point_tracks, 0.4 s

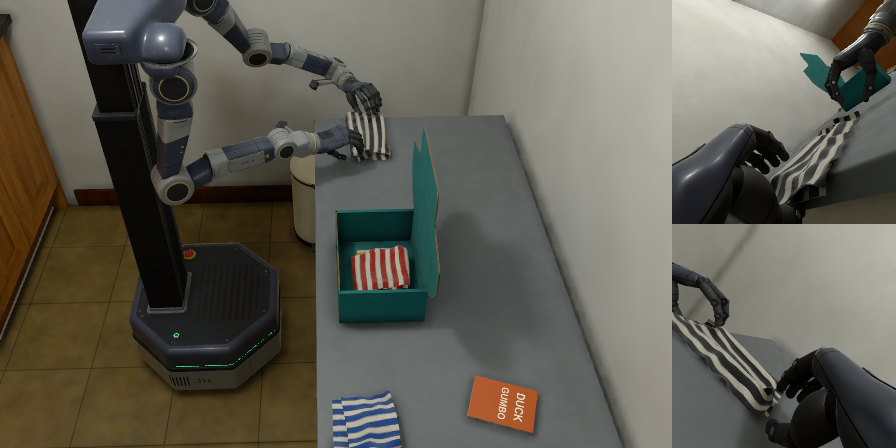R 38 -211 1959, 51 41 75, 73 -68 -12, 33, tips 15 23 124, 21 71 125, 4 71 125, -13 71 122, -28 74 110. L 94 -341 2144, 39 92 -7, -30 20 93, 51, tips 15 -16 124, 21 -81 125, 4 -82 126, -13 -79 122, -27 -81 109. Base. Camera 2044, 0 -72 -69
0: (326.3, 127.8, 1.868)
1: (341.5, 155.8, 1.962)
2: (354.9, 143.1, 1.955)
3: (0.015, 0.023, 0.124)
4: (0.021, 0.071, 0.125)
5: (0.004, 0.071, 0.125)
6: (-0.013, 0.071, 0.122)
7: (-0.028, 0.074, 0.110)
10: (350.0, 79.9, 2.153)
11: (361.3, 118.2, 2.177)
12: (368.9, 110.4, 2.111)
13: (0.015, -0.016, 0.124)
14: (0.021, -0.081, 0.125)
15: (0.004, -0.082, 0.126)
16: (-0.013, -0.079, 0.122)
17: (-0.027, -0.081, 0.109)
base: (0.000, 0.000, 0.000)

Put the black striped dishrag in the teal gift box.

0: (326.3, 127.8, 1.869)
1: (341.5, 155.8, 1.962)
2: (354.9, 143.1, 1.956)
4: (0.021, 0.070, 0.125)
5: (0.004, 0.070, 0.125)
6: (-0.013, 0.070, 0.122)
10: (349.5, 78.0, 2.150)
11: (361.4, 115.7, 2.169)
12: (367.7, 109.2, 2.114)
13: (0.015, -0.020, 0.124)
14: (0.021, -0.073, 0.125)
15: (0.004, -0.073, 0.126)
16: (-0.013, -0.073, 0.122)
17: (-0.027, -0.075, 0.109)
